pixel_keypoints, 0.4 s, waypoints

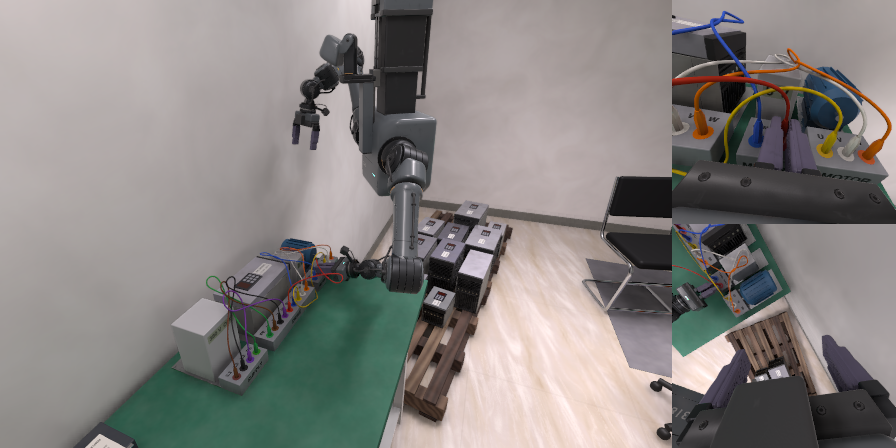R -128 -322 1403, -14 92 37, -74 -34 58, 94. L -61 169 1334, -89 4 45, 39 -42 82, 10. Base. Camera 817, -2 -89 -45

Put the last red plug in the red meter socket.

R471334500 L512567502485565499482569506
